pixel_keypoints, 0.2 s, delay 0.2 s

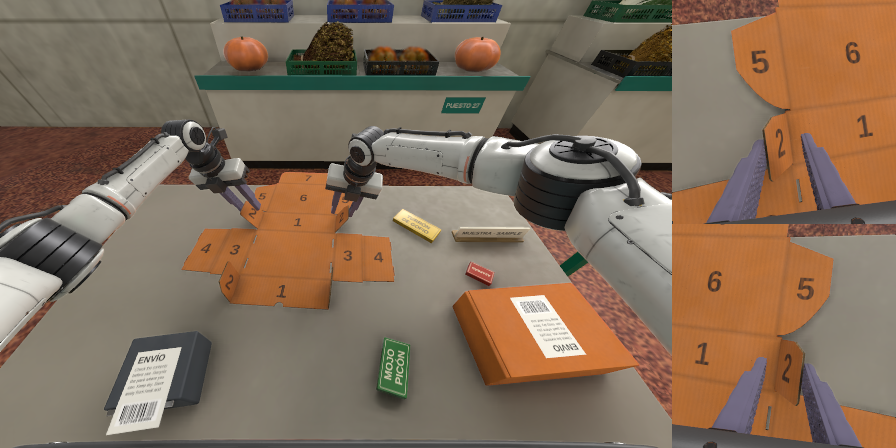R 19 -41 694, -17 43 88, 98 19 10, 40. L -260 -54 706, 20 49 85, 98 -9 -19, 40. Base. Head 0 48. Camera 556, 0 -67 -74

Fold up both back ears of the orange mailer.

R493440501475471498492478501 L409432494441469490426473492 B500500500
